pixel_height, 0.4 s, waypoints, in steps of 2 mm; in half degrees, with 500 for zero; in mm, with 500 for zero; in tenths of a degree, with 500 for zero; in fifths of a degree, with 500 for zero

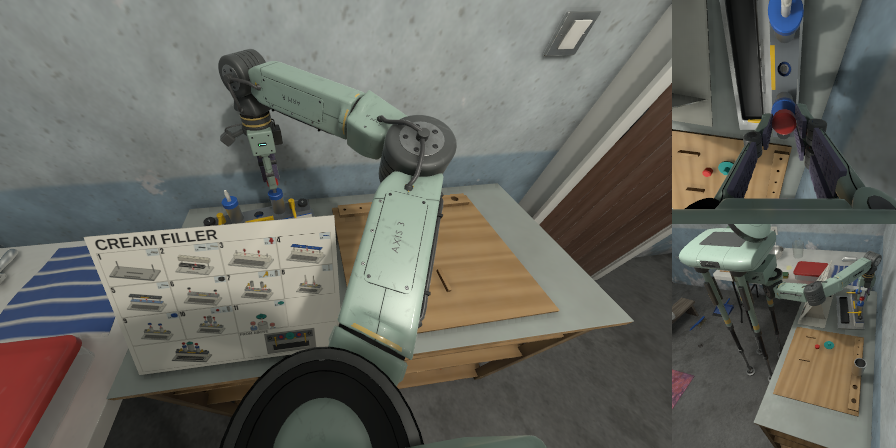R -174 373 517, 0 100 1, -30 -1 95, 27. Base. Head -7 47. Camera 1342, 0 73 68, 100 0 0

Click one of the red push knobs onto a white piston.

R271181480499500500473 E501500
